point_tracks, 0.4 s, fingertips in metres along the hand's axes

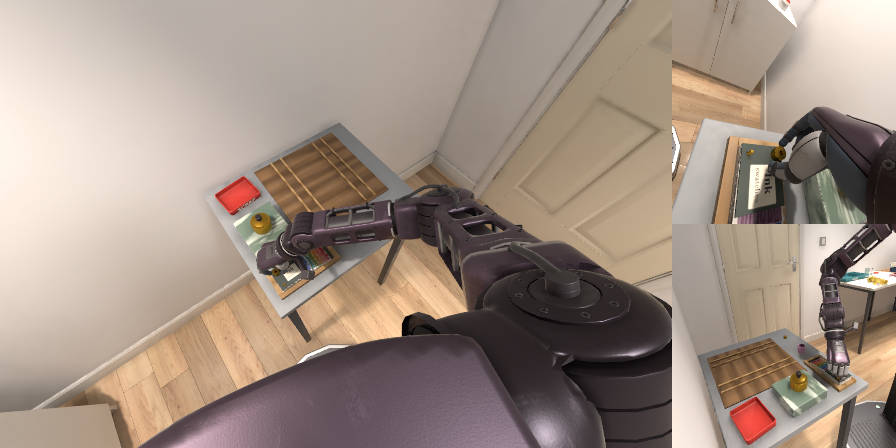R -151 121 716, 1 49 87, -99 9 -4, 13, tips 12 21 104, 13 57 105, 5 37 62, -8 35 53, -18 32 48. Base. Head -22 61. Camera 1507, 0 -49 -87
0: (264.4, 251.6, 0.612)
1: (281.7, 270.2, 0.717)
2: (268.5, 271.5, 0.715)
3 thumb: (0.012, 0.021, 0.104)
4 index: (0.013, 0.057, 0.105)
5 middle: (0.005, 0.037, 0.062)
6 ring: (-0.008, 0.035, 0.053)
7 little: (-0.018, 0.032, 0.048)
base: (0.000, 0.000, 0.000)
head: (-0.378, 1.056)

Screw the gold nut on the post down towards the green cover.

0: (264.4, 249.9, 0.612)
1: (279.8, 265.0, 0.722)
2: (270.5, 273.5, 0.712)
3 thumb: (0.012, 0.026, 0.104)
4 index: (0.012, 0.057, 0.105)
5 middle: (0.005, 0.037, 0.063)
6 ring: (-0.008, 0.034, 0.055)
7 little: (-0.018, 0.033, 0.050)
